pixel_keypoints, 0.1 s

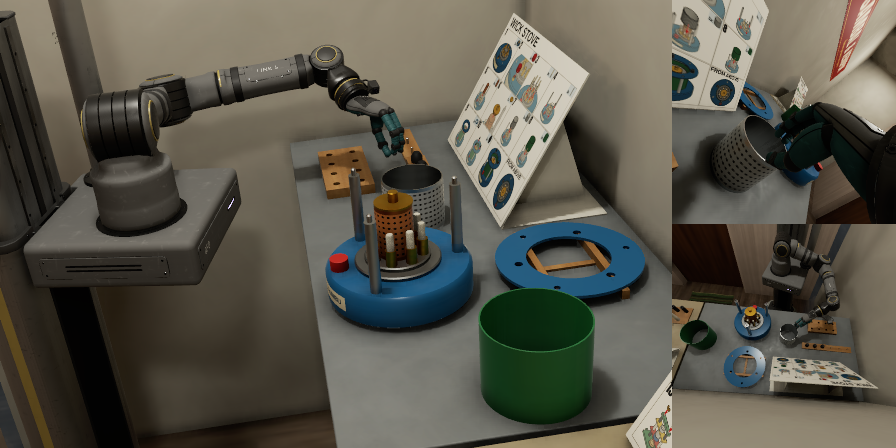R 101 -136 1557, 32 94 8, 43 -7 -90, 22, tips 13 22 105, 20 57 105, 5 57 105. Base. Camera 734, -10 -88 -46

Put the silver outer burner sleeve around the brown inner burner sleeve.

R533296500549391499559387502t500500499i500500500m500499500 B500500500
